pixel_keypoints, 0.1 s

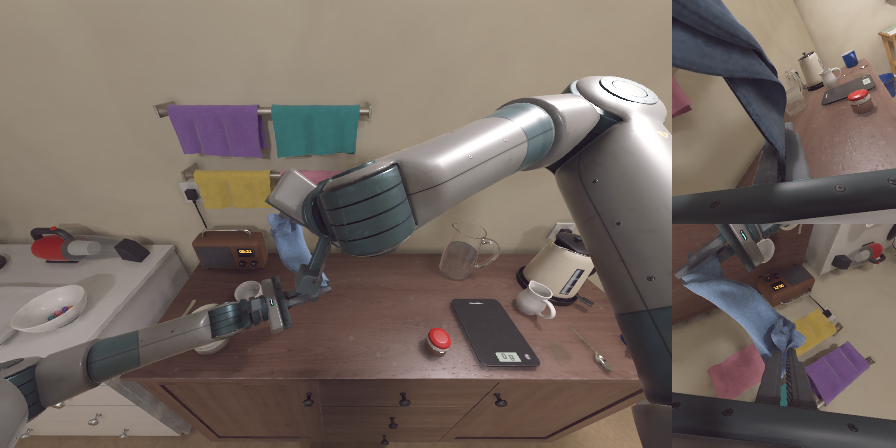R -91 -19 433, -46 -2 89, -75 -52 -40, 7. L -30 181 637, 90 -18 41, 38 79 -48, 5. Base. Head 0 35. Camera 801, 0 -82 -58

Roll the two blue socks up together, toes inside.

R479482508459489502450483505 L447614500491601496487586503 B500500500 E499500
